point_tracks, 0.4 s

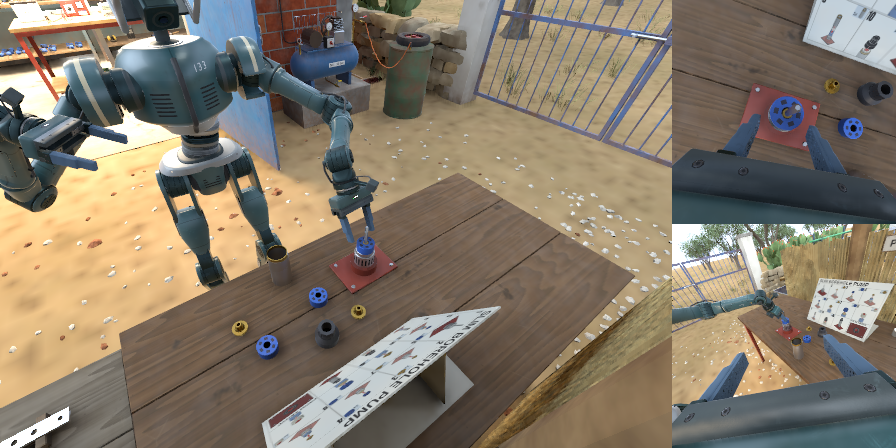R -487 -155 646, 96 23 19, -1 66 -75, 105. L 68 23 845, 29 90 33, -79 42 -45, 64. Base. Camera 725, -1 -73 -69
0: (40.9, 133.6, 0.623)
1: (121.1, 136.3, 0.693)
2: (87.0, 165.1, 0.599)
10: (347.6, 190.8, 0.806)
11: (348.0, 237.9, 0.826)
12: (370.8, 224.8, 0.864)
base: (0.000, 0.000, 0.000)

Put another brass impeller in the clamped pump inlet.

0: (78.4, 162.6, 0.640)
1: (152.2, 173.0, 0.703)
2: (117.8, 206.3, 0.623)
10: (351.0, 163.2, 0.826)
11: (355.2, 209.6, 0.846)
12: (374.2, 196.2, 0.890)
